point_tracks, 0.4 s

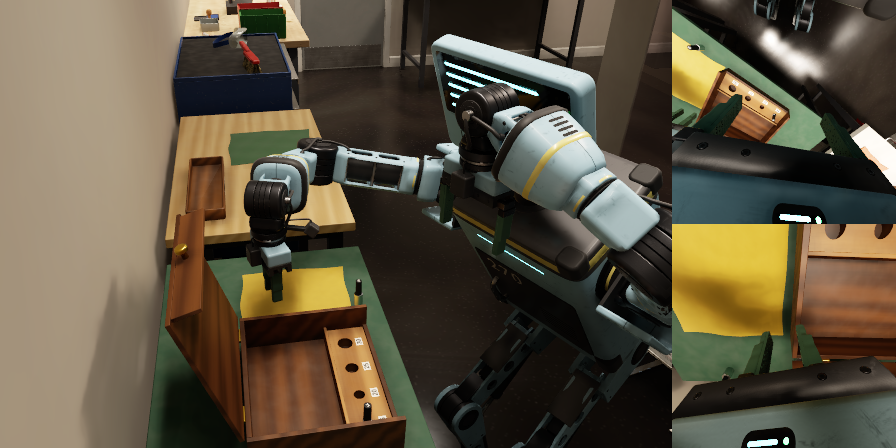R -127 134 1228, 1 86 51, 42 46 -79, 34. L 223 11 994, 0 86 51, 56 42 -71, 110. Base. Camera 871, 0 -86 -51
0: (268.6, 238.7, 1.168)
1: (268.1, 281.7, 1.249)
2: (277.0, 296.0, 1.207)
10: (479.0, 163.1, 0.932)
11: (500.1, 247.1, 0.947)
12: (443.0, 213.3, 1.040)
base: (0.000, 0.000, 0.000)

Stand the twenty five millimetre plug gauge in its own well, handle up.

0: (268.5, 238.7, 1.168)
1: (268.0, 281.7, 1.250)
2: (276.9, 296.0, 1.207)
10: (478.6, 163.0, 0.933)
11: (499.7, 247.0, 0.948)
12: (442.7, 213.2, 1.040)
base: (0.009, -0.031, -0.016)
